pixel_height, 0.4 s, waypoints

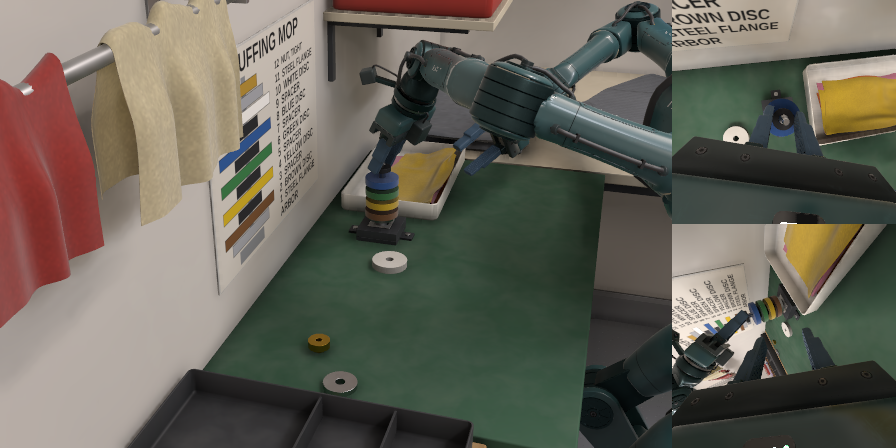R 230 587 1451, -76 46 -45, 40 89 24, 50. L 72 561 1368, -34 90 27, 61 0 79, 29. Base. Camera 700, -1 44 90, 100 1 0

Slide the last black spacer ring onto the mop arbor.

L381166129500500500498 B500500500
